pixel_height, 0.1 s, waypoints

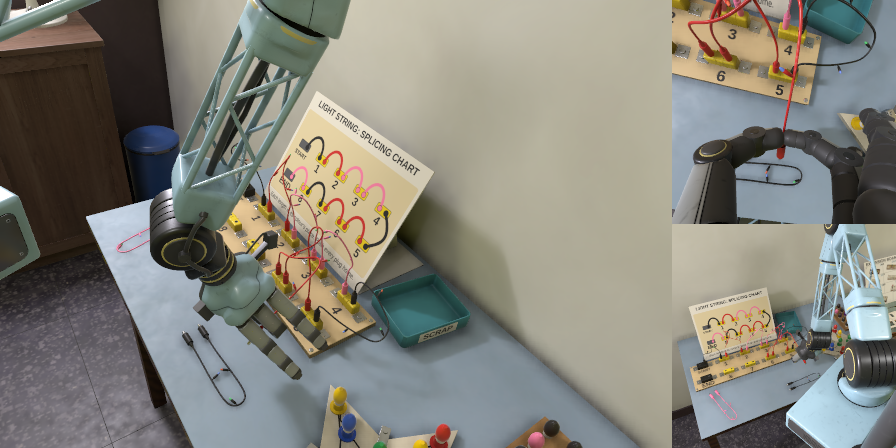R -62 661 566, 37 90 24, 69 -10 -72, 0, tips 0 -11 159, 30 104 171, 0 7 161, -30 103 173. Base. Camera 751, 5 61 79, 100 -9 0

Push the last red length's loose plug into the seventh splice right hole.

R267321090t500514490i500491505m500478485r500505496 B501500500
